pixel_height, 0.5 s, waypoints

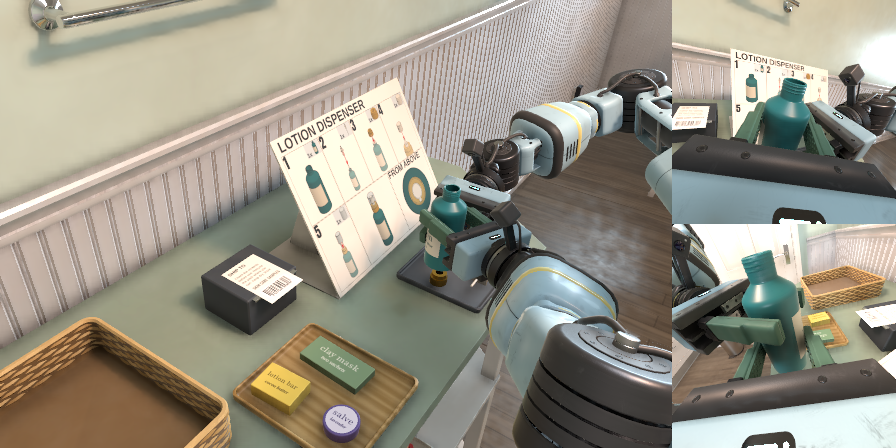R 175 485 701, -56 21 -80, -82 0 57, 51. L 170 442 709, -48 -1 88, 88 -1 48, 50. Base. Camera 664, 1 55 84, 100 -2 0

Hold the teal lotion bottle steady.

R445237180500500500519 L442213221500500500490
